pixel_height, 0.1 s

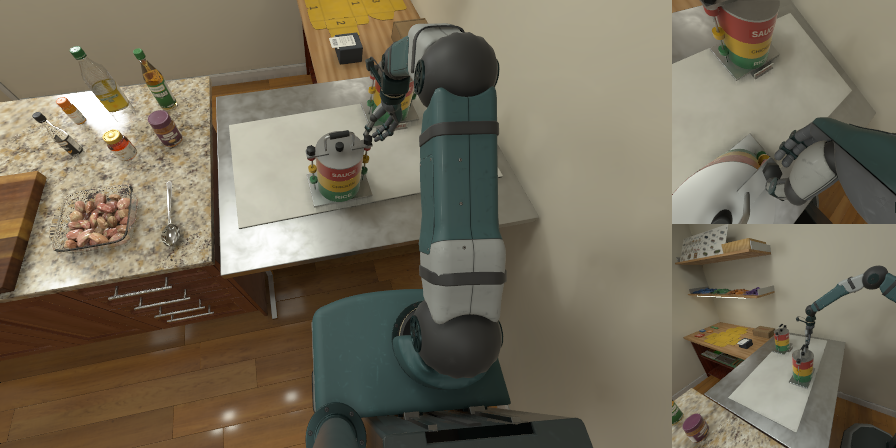R 107 690 663, -57 80 -20, 75 60 27, 26, tips 15 27 124, 23 68 125, 7 68 125. Base. Head -4 62. Camera 934, 0 88 47, 100 0 0

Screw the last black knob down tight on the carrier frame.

R370132244500445500500t500500500i500500500m500500500 B500500500
